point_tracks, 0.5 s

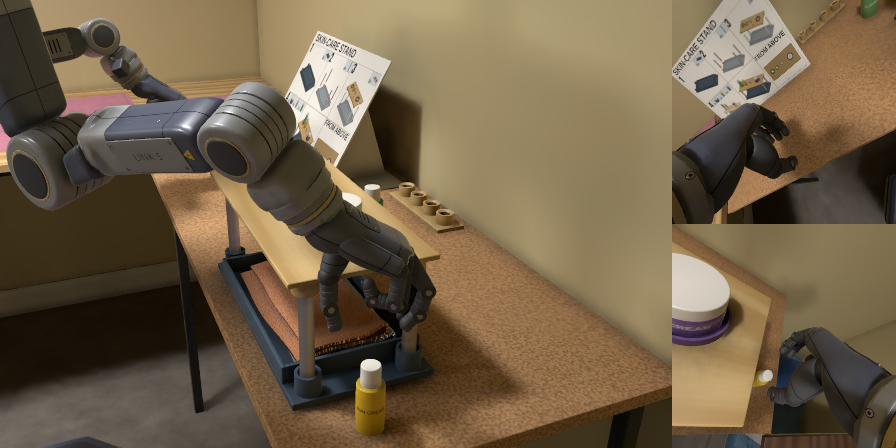R 36 96 703, 1 91 41, 99 -6 11, 57, tips 15 11 125, 24 83 125, 7 83 125, -10 40 66, -21 39 59. L -326 -164 1356, 0 91 41, -93 15 -33, 34, tips 15 -22 125, 21 -71 125, 4 -72 125, -13 -72 122, -28 -74 109. Base. Camera 521, -1 -91 -41
0: (371.0, 209.2, 0.653)
1: (332.2, 318.4, 0.699)
2: (406.1, 313.0, 0.707)
3: (0.015, 0.011, 0.125)
4: (0.024, 0.083, 0.125)
5: (0.007, 0.083, 0.125)
6: (-0.010, 0.040, 0.066)
7: (-0.021, 0.039, 0.059)
10: (165.2, 81.1, 1.307)
11: (157.7, 142.6, 1.347)
12: (185.2, 139.5, 1.365)
13: (0.015, -0.022, 0.125)
14: (0.021, -0.071, 0.125)
15: (0.004, -0.072, 0.125)
16: (-0.013, -0.072, 0.122)
17: (-0.028, -0.074, 0.109)
base: (0.000, 0.000, 0.000)

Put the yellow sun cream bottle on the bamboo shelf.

0: (372.7, 236.5, 0.664)
1: (332.8, 342.2, 0.709)
2: (408.2, 336.8, 0.718)
3: (0.015, 0.009, 0.125)
4: (0.024, 0.084, 0.125)
5: (0.007, 0.084, 0.125)
7: (-0.021, 0.039, 0.060)
10: (164.9, 81.0, 1.307)
11: (157.6, 142.5, 1.348)
12: (185.0, 139.5, 1.365)
14: (0.021, -0.071, 0.126)
15: (0.004, -0.072, 0.126)
